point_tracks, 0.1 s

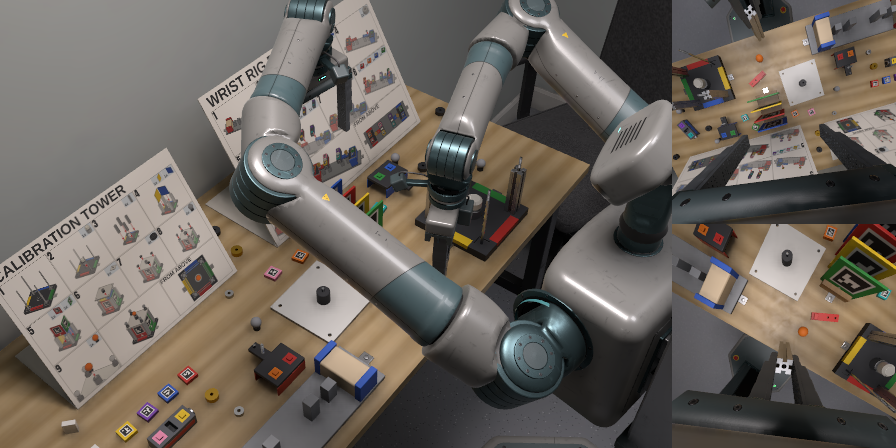R 193 71 1485, 3 70 71, 28 -69 67, 25. L -36 -157 1506, 3 70 71, -73 50 -46, 128. Base. Camera 1275, -3 -70 -71
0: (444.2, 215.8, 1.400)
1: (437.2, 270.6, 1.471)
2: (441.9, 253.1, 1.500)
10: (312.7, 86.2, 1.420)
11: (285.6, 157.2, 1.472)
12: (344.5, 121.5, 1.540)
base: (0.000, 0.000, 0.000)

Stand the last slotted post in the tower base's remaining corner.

0: (456.2, 180.5, 1.383)
1: (449.3, 232.8, 1.463)
2: (452.4, 225.4, 1.475)
10: (312.8, 86.1, 1.421)
11: (285.7, 157.1, 1.472)
12: (344.5, 121.5, 1.540)
